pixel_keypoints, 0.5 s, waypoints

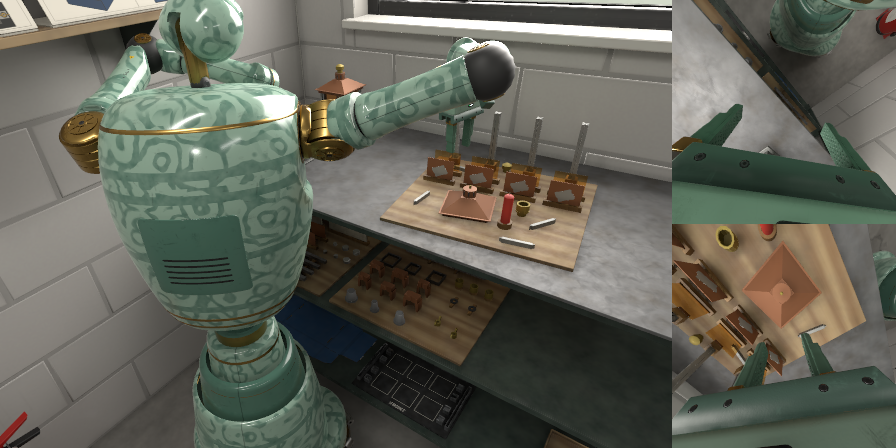R 309 -201 1142, 5 84 54, -80 36 -48, 48. L -173 -178 1231, 7 84 54, -100 5 5, 110. Base. Camera 1497, -6 -84 -54

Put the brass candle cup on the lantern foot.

R673351473666413483665430464 L431338500413403500460399500 B500500500
